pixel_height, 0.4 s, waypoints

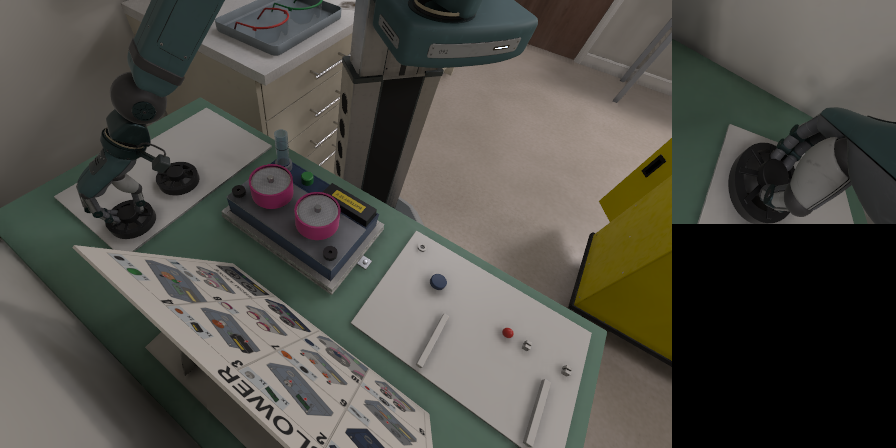R -379 523 382, 0 100 0, -87 0 -49, 27, tips 15 23 124, 24 66 125, 6 66 125. Base. Camera 563, 5 81 58, 100 -6 0

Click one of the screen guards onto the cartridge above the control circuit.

R115199074500500500485t502517496i499493498m500492497 B500500500
